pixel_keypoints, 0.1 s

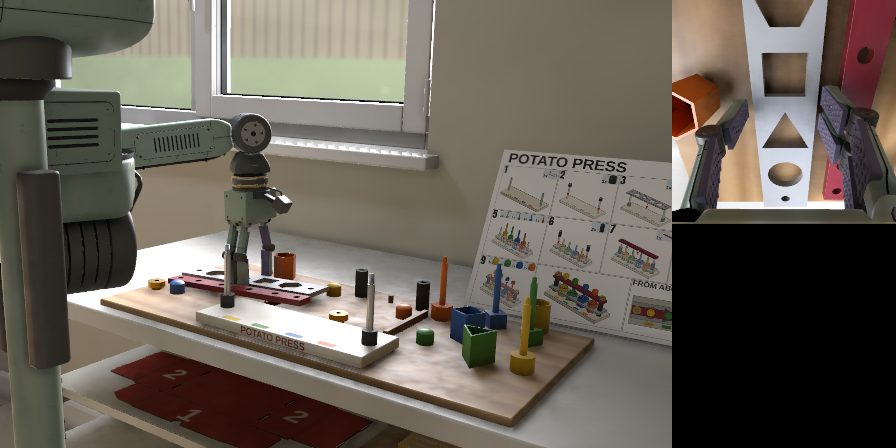R -149 84 1310, 1 99 17, -57 14 -81, 65. Base. Camera 1184, 3 -98 -19

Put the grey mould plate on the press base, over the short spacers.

R414475501432567501400581501 B500500500
